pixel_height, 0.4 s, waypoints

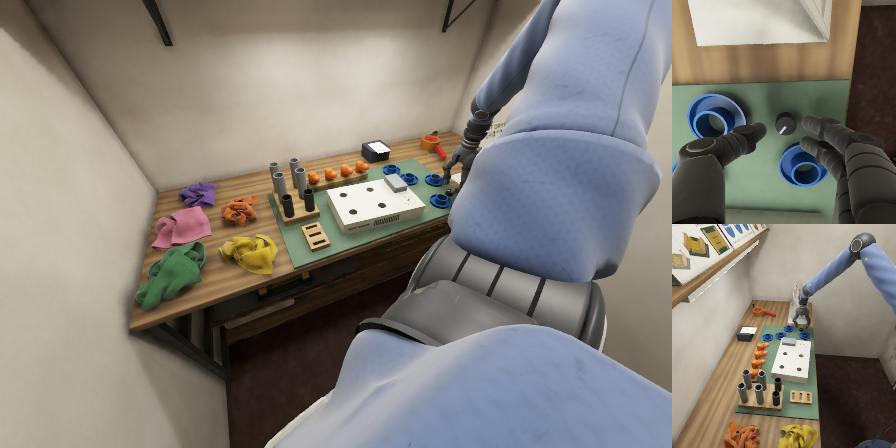R 510 567 826, -1 100 0, 32 0 -95, 45, tips 0 -35 177, 15 33 178, -15 33 178. Base. Head -46 44. Camera 628, 0 70 72, 100 0 0

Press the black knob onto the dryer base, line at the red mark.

R450189037500500500485t500508500i500490500m500493500 B500500500
